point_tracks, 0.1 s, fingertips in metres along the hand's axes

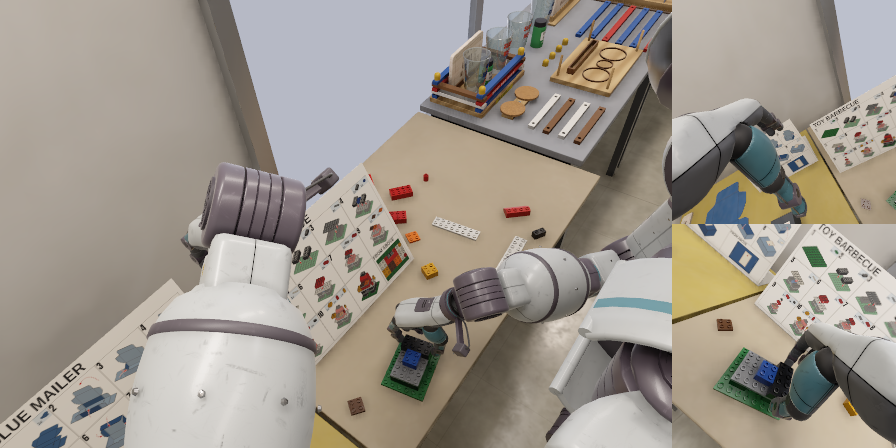R 178 260 1088, 14 67 73, -88 -26 41, 40, tips 20 17 153, 21 99 154, 9 55 79. L -126 75 694, 12 66 74, 76 42 -50, 119, tips 22 14 152, 30 -130 154, 6 -130 154. Base. Camera 1052, -12 -66 -74
0: (415.3, 312.4, 1.001)
1: (429.3, 347.1, 1.076)
2: (403.7, 337.4, 1.100)
3 thumb: (0.020, 0.017, 0.153)
4 index: (0.021, 0.099, 0.154)
5 middle: (0.009, 0.055, 0.079)
10: (220.2, 219.5, 0.606)
11: (280.3, 301.7, 0.660)
12: (213.1, 254.8, 0.729)
13 thumb: (0.022, 0.014, 0.152)
14 index: (0.030, -0.130, 0.154)
15 middle: (0.006, -0.130, 0.154)
base: (0.000, 0.000, 0.000)

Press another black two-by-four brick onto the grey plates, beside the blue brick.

0: (415.1, 311.8, 1.000)
1: (429.6, 346.7, 1.075)
2: (403.2, 336.7, 1.099)
3 thumb: (0.020, 0.015, 0.153)
4 index: (0.021, 0.101, 0.154)
5 middle: (0.009, 0.056, 0.079)
10: (220.3, 219.8, 0.606)
11: (280.4, 301.9, 0.660)
12: (213.2, 255.0, 0.729)
